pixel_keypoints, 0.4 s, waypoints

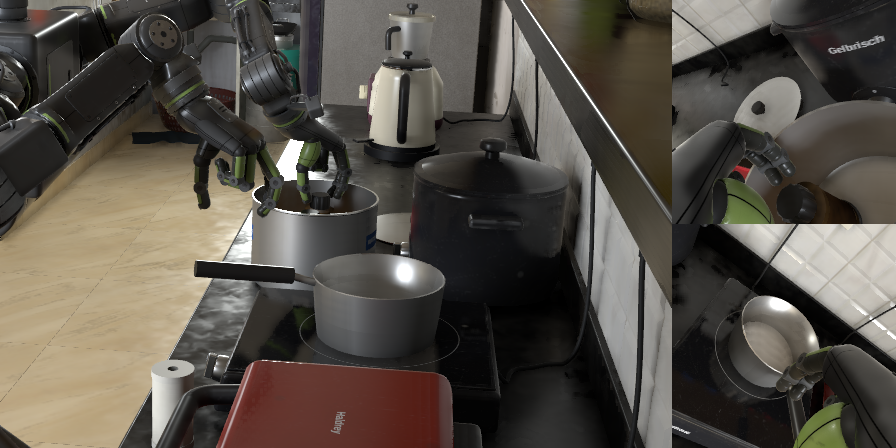R -130 -28 1430, -4 95 30, 98 9 -17, 63, tips 15 8 124, 23 86 126, 6 86 125, -10 40 66, -21 39 59. L -24 -51 1833, -4 95 32, -78 17 -60, 41, tips 15 -18 124, 24 -74 125, 7 -75 125, -10 -41 64, -22 -40 58. Base. Camera 635, 4 -95 -30

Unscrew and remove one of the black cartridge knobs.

R399328500365461500432470500t500500500i500500500m500500500r500500501l501500500 L487350501465454515504460488t500500500i500500500m500500500r500500501l500501501 B500500500
